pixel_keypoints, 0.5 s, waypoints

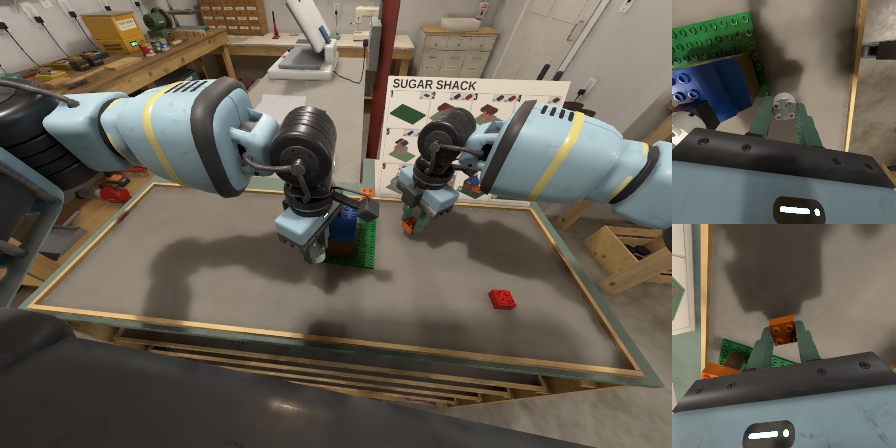R 176 -4 518, -1 66 75, 48 66 -57, 31. L -37 48 418, -1 66 75, -52 64 -57, 30. Base. Head 10 49. Camera 441, 0 -66 -75

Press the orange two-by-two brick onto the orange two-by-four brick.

R556372474546442464548451494 L474467501476543522482532481 B500500500
